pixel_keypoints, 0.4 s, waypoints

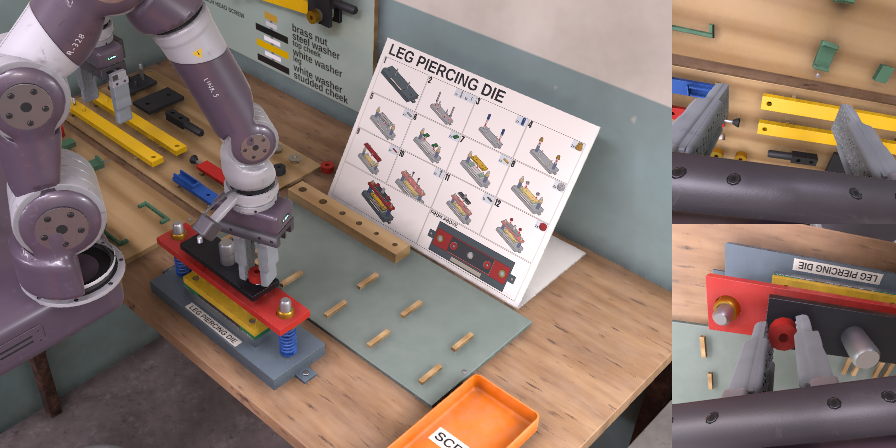R -109 65 1228, 0 79 61, -90 -26 34, 23. L -403 -210 1550, 1 79 62, -71 -43 56, 94. Base. Camera 934, 0 -79 -61

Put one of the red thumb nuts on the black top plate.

R416465500424576500419563500 L259227500253304500290338500 B500500500
